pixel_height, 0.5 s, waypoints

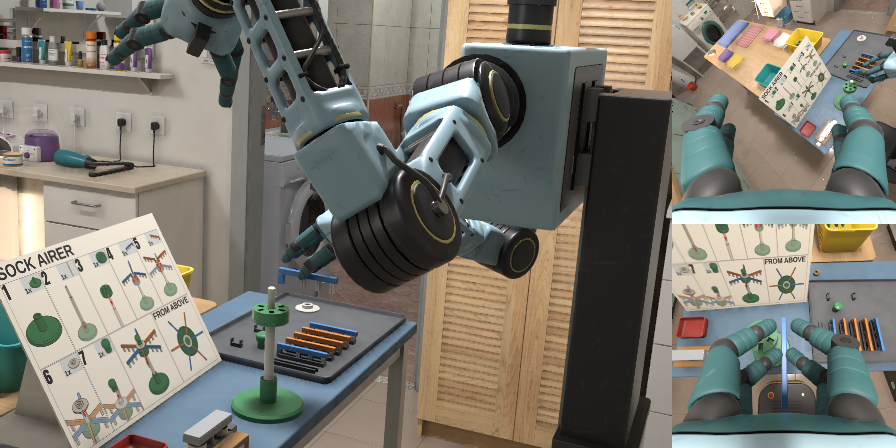R -39 372 1331, -64 71 30, 43 0 90, 14, tips 19 -15 131, 19 15 131, -19 9 130, -19 -9 129. L -180 51 996, -42 57 71, 90 33 27, 112, tips 19 66 131, 19 -66 131, -19 -66 131, -19 66 131. Base. Camera 614, 1 22 97, 100 -5 0

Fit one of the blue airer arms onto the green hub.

R303280226500500500501t500500500i500501500m500488494r500512494 L175064563500500500500 B500501500
